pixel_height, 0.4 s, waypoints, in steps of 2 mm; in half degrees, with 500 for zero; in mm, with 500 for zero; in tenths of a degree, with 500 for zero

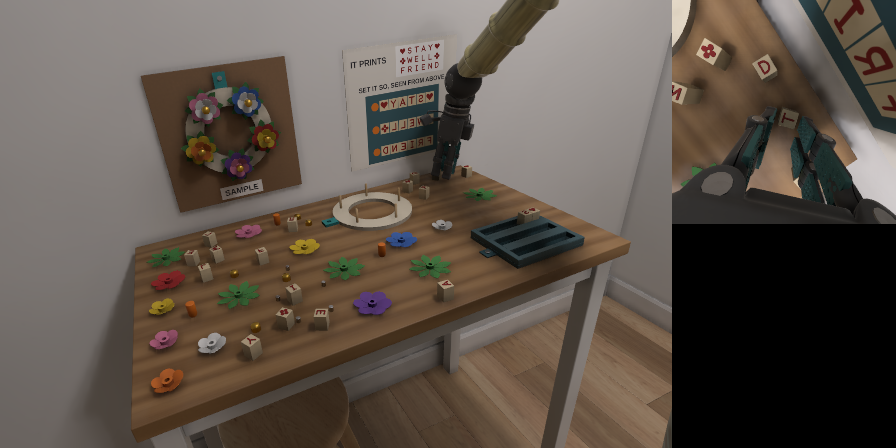R 254 420 1076, -15 99 8, 48 0 88, 31. Base. Camera 1235, -4 46 89, 100 9 0

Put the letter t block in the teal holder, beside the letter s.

R443167407500500500477
